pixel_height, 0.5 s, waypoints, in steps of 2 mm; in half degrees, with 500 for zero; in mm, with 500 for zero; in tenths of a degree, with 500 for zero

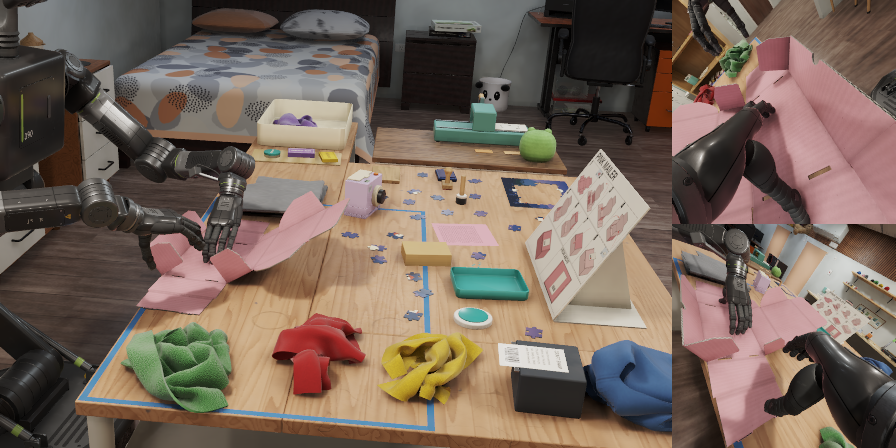R -309 670 1509, 19 94 27, 78 -31 54, 83, tips 15 0 124, 21 97 126, 4 99 125, -12 98 122, -28 99 105. L -251 786 1786, 1 100 -2, 16 2 99, 96, tips 15 37 105, 21 -130 107, 4 -130 107, -12 -130 104, -31 -125 83. Base. Camera 1523, 2 37 93, 100 -4 0

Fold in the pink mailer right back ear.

R154260421507458487462t500517500i500477500m500477500r500477500l500480504 L218253365502500500500t500496503i500500500m499507504r500500500l500500499 B500500500
